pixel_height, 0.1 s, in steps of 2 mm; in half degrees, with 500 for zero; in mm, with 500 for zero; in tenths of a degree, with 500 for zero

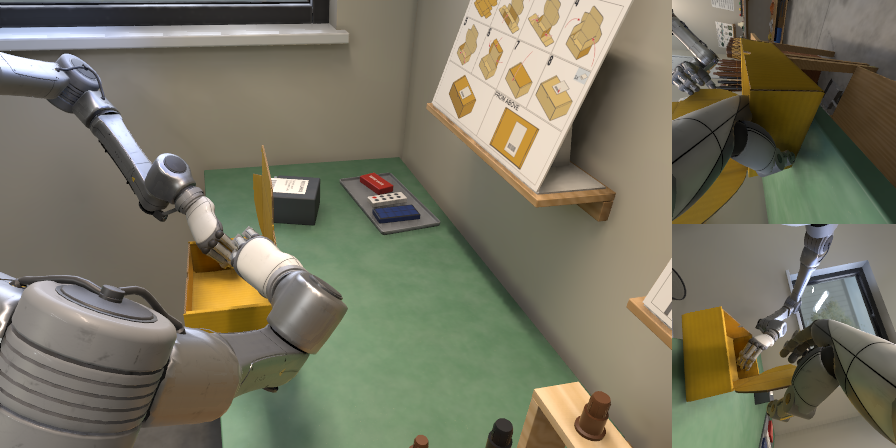R -91 526 733, 11 61 79, -78 -43 45, 69, tips 12 8 134, 25 94 135, 6 93 135, -11 95 131. L -183 671 981, 71 69 14, -20 0 98, 4, tips 17 -43 133, 24 -63 134, 7 -63 135, -11 -64 131. Base. Camera 1495, 2 51 86, 100 -3 0

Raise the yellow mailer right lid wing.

R252269484499513500499t500500500i500499500r500499500 L240258411500500498496t503476489i499509496m499510495r500503499 B500500500
